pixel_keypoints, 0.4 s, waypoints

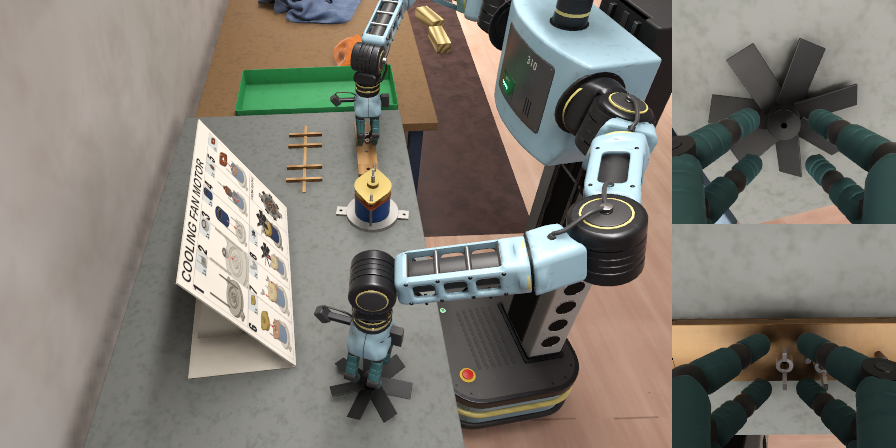R 81 -227 1404, 3 71 70, -2 -70 71, 17, tips 18 -17 131, 19 17 131, -19 17 131, -19 -17 131. L 58 237 899, 3 71 70, 34 -67 66, 32, tips 19 24 131, 19 -24 131, -19 -24 131, -19 24 131. Base. Camera 866, -3 -71 -70

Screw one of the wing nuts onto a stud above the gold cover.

R530309500530373503529365497t500507500i500493500m500493500r500506500 L534648500t500500499i500500500m500500500r500500500 B500500500
